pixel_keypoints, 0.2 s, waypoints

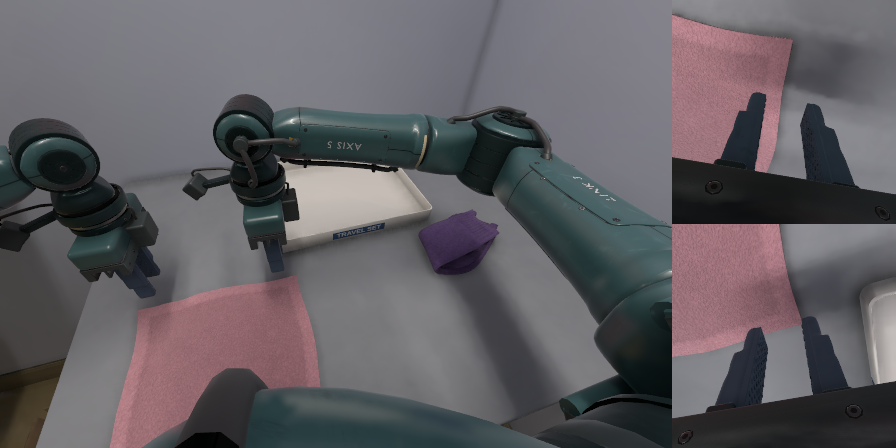R -95 50 468, 3 76 65, -20 -64 74, 28. L -283 83 442, 2 74 68, -26 -65 72, 29. Base. Head -17 45. Camera 1262, 0 -71 -70

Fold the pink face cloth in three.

R420475528436577528434545525 L280512532323578524318616526 B500500500 E500500
